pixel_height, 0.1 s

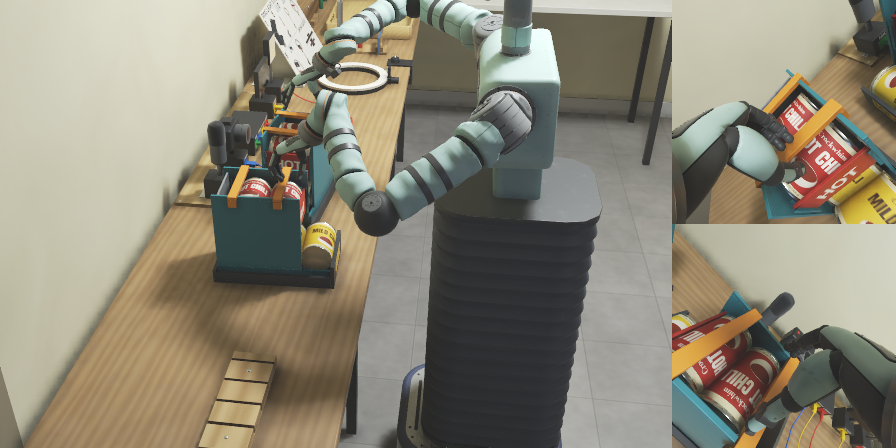R -92 906 2033, 0 100 0, -99 0 15, 81, tips 13 -10 103, 18 89 104, 3 90 105. L -113 923 1685, 0 100 0, 99 0 -10, 25, tips 13 -20 104, 18 -58 105, 3 -58 105. Base. Camera 1177, 0 53 85, 100 1 0

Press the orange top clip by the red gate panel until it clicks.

L289176251500500500501t500499500i500500500m500500500 B500500500
